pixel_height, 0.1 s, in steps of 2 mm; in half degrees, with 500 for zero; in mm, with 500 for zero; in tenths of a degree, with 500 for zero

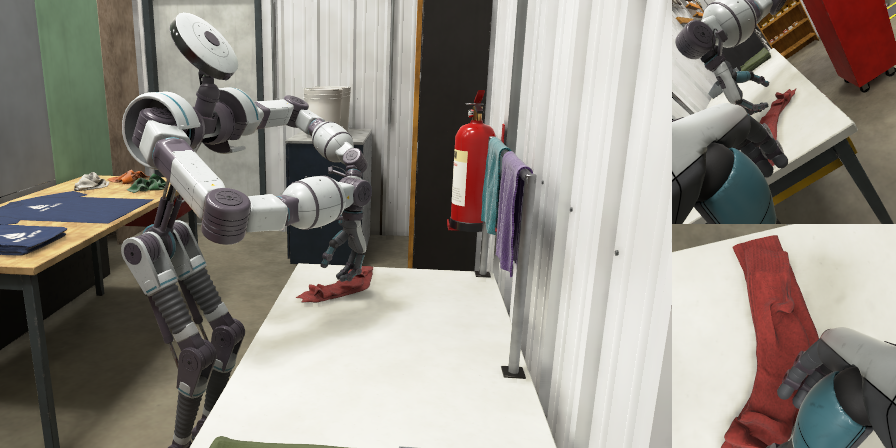R -3 621 1773, -57 76 -31, 67 65 36, 54, tips 21 21 153, 30 95 155, 6 95 155. L 36 578 2219, -3 98 -17, 13 17 98, 76, tips 21 -10 153, 30 -106 155, 6 -106 154. Base. Camera 1502, 0 26 97, 100 0 0

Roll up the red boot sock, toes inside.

R333266444507500488519t500489500i500511500m500510500 L344218462500500500501t500500500i500500500m500501500 B500500500
